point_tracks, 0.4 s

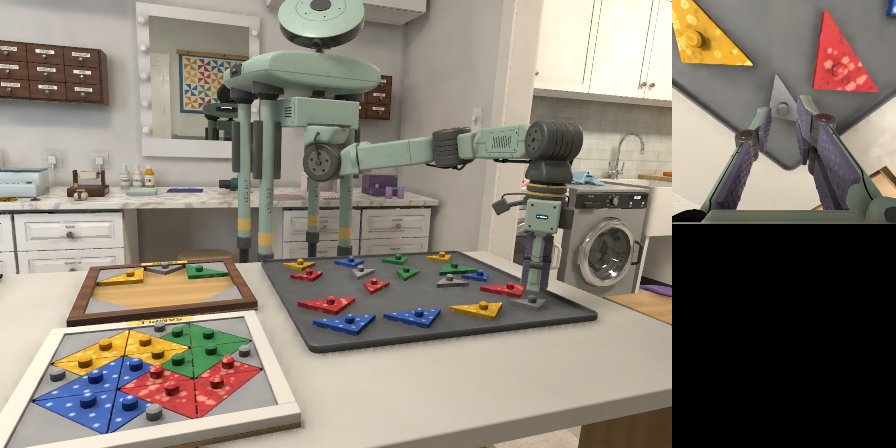R 357 100 799, -4 98 19, 45 -15 88, 26. Base. Camera 293, 4 -98 -19
0: (542.1, 212.8, 0.777)
1: (532.6, 281.9, 0.779)
2: (534.1, 275.2, 0.819)
base: (0.000, 0.000, 0.000)

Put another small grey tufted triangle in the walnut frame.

0: (541.1, 223.8, 0.779)
1: (531.6, 292.5, 0.781)
2: (533.2, 285.4, 0.822)
